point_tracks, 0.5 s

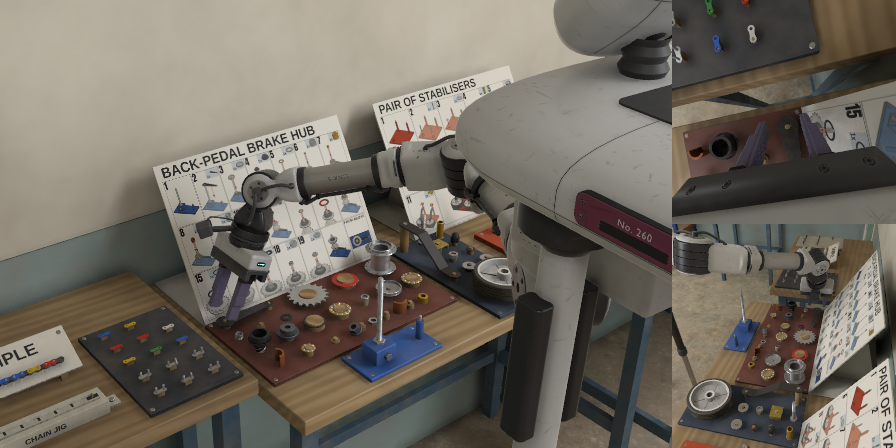R -198 146 1652, -33 92 20, -62 -38 69, 44. Camera 948, 1 -88 -47
0: (244.4, 243.3, 1.627)
1: (233.2, 313.6, 1.630)
2: (213.5, 297.7, 1.674)

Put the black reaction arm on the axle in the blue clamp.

0: (245.2, 252.8, 1.641)
1: (233.7, 322.5, 1.642)
2: (213.9, 306.6, 1.686)
